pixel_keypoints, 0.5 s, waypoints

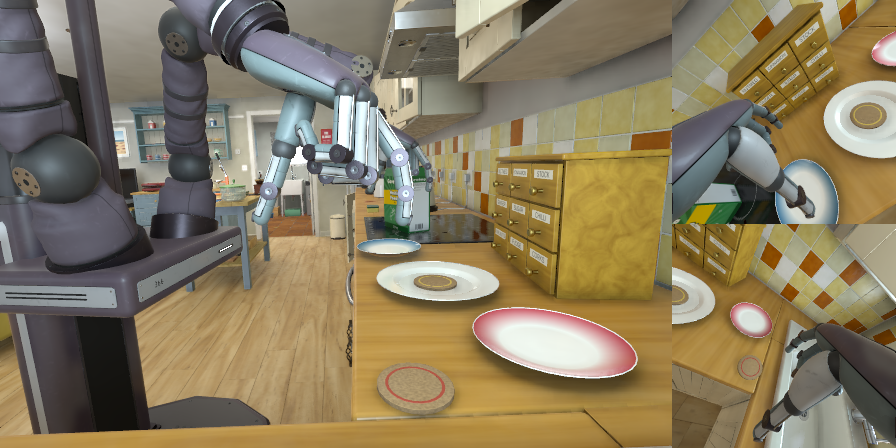R -5 -11 313, 4 98 17, 99 -1 -17, 80, tips 15 -24 138, 15 108 141, 7 35 80, -9 32 70, -23 32 63. L 146 -86 792, 4 98 17, -99 1 17, 80, tips 15 24 138, 15 -108 141, 6 -35 80, -9 -32 70, -22 -31 63. Camera 231, -4 -98 -17

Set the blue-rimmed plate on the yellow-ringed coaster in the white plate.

R518331719488493720551493758t500516502i500476500m500500500r500500500l500500500 L559380557544455538575454544t500484502i500525500m500500501r500500500l500500500
